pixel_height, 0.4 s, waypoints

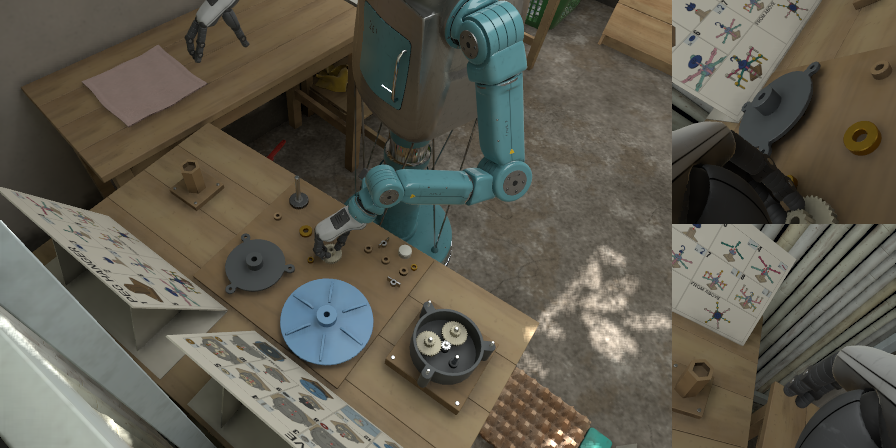R -260 662 974, 0 100 0, -88 0 -47, 96, tips 15 -12 123, 21 106 124, 4 106 125. L -4 937 605, -4 100 -1, 92 4 38, 13, tips 15 -30 125, 22 -60 126, 4 -58 126. Camera 973, 1 81 58, 100 -1 0

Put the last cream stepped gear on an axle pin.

R220048311500500500500 L330247036500500500487t501489497i499508497m500504498
